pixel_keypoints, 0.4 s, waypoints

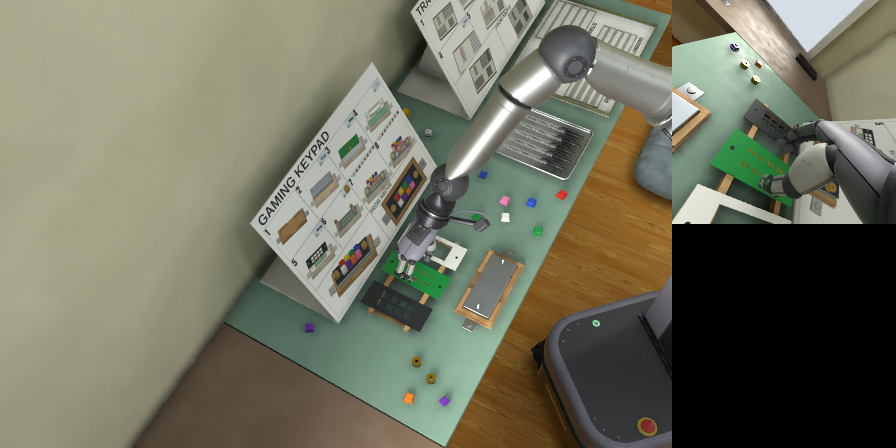R 161 83 1415, 10 52 85, -73 62 -29, 40, tips 12 13 105, 20 66 105, 6 66 105, -8 34 56. Base. Camera 1312, -10 -52 -85

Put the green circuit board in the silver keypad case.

R577516509589538513567586503t500489500i500511500m500511500r500500499 B500500500
